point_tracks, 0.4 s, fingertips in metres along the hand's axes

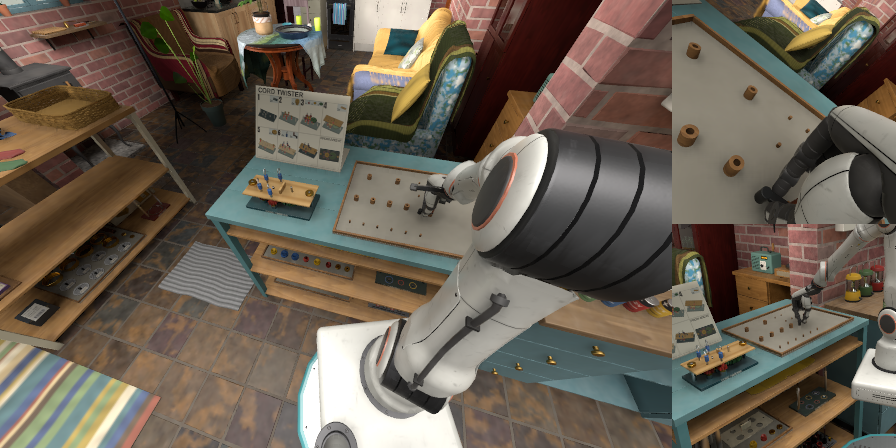R 331 -55 824, 1 59 81, 25 -78 57, 0, tips 21 52 176, 23 80 178, 9 63 89, -14 60 80, -31 59 73. Base. Head -6 51. Camera 645, 0 -62 -78
0: (436.4, 184.2, 0.727)
1: (424.9, 210.1, 0.818)
2: (425.0, 206.1, 0.830)
3 thumb: (0.021, 0.052, 0.176)
4 index: (0.023, 0.080, 0.178)
5 middle: (0.009, 0.063, 0.089)
6 ring: (-0.014, 0.060, 0.080)
7 little: (-0.031, 0.059, 0.073)
base: (0.000, 0.000, 0.000)
head: (-0.100, 0.896)

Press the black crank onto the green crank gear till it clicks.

0: (440.7, 171.1, 0.687)
1: (428.1, 199.9, 0.778)
2: (427.9, 195.8, 0.790)
3 thumb: (0.022, 0.059, 0.174)
4 index: (0.025, 0.072, 0.175)
5 middle: (0.009, 0.064, 0.088)
6 ring: (-0.015, 0.061, 0.079)
7 little: (-0.030, 0.059, 0.073)
head: (-0.101, 0.895)
